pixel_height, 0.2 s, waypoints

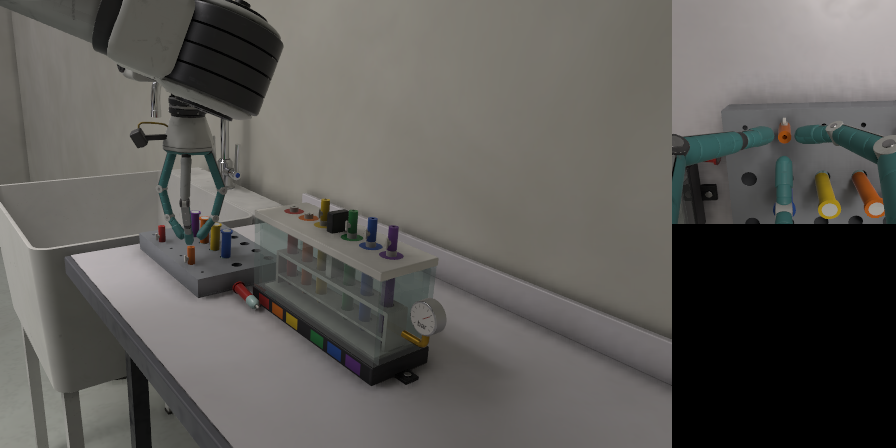R -233 324 914, -1 100 0, -12 0 99, 22, tips 0 -17 199, 15 9 199, -15 9 199. Base. Camera 411, 2 30 95, 100 -5 0

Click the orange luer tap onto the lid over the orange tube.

R190238080500500500501t500501500i500500500m500500500 B500500500
